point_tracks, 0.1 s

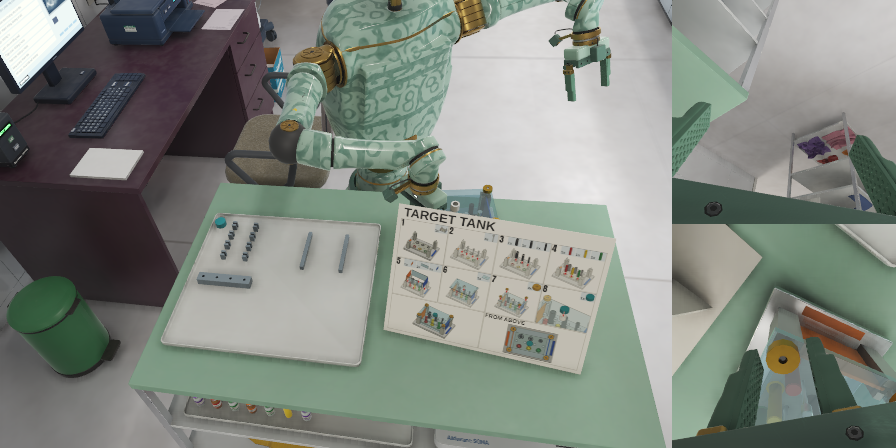R 208 -5 1276, 10 67 74, -59 -56 58, 35. L 666 -356 1391, 26 86 43, 87 -40 29, 110. Base. Camera 1056, -8 -68 -73
0: (422.1, 185.1, 1.188)
1: (428.7, 227.3, 1.260)
2: (413.0, 214.5, 1.292)
10: (585.2, 42.0, 1.339)
11: (605.4, 80.0, 1.410)
12: (569.4, 96.3, 1.372)
base: (0.000, 0.000, 0.000)

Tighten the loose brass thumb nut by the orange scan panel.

0: (422.2, 185.2, 1.188)
1: (423.8, 223.3, 1.270)
2: (418.0, 218.5, 1.282)
10: (585.1, 42.0, 1.339)
11: (605.4, 80.0, 1.410)
12: (569.3, 96.3, 1.372)
